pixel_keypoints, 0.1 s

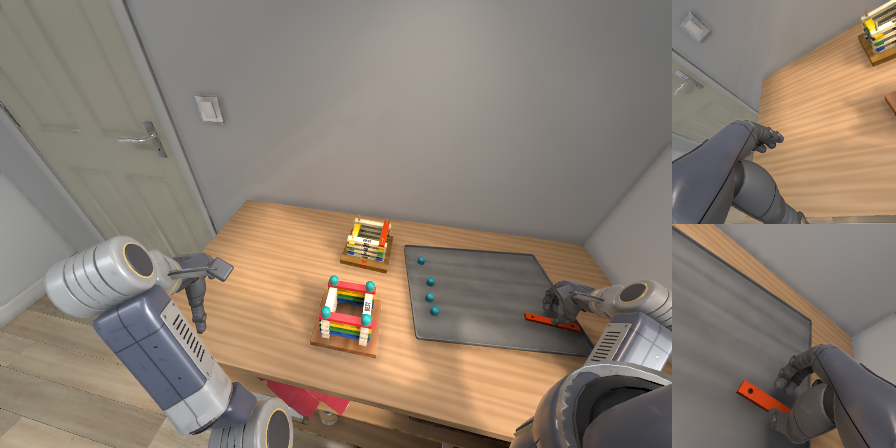R 543 223 640, 0 77 64, 29 -61 74, 23, tips 15 28 124, 24 66 125, 6 66 125, -10 40 66, -21 39 60. L -243 141 493, 0 77 64, 13 63 -77, 96, tips 15 12 123, 21 -106 124, 4 -106 125, -13 -107 122, -28 -104 102. Base. Camera 626, 0 -77 -64

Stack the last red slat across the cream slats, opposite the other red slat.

R743588503718645499711620507t500500500i500499500m500500500r500500499l500500500 L350543499 B500500500
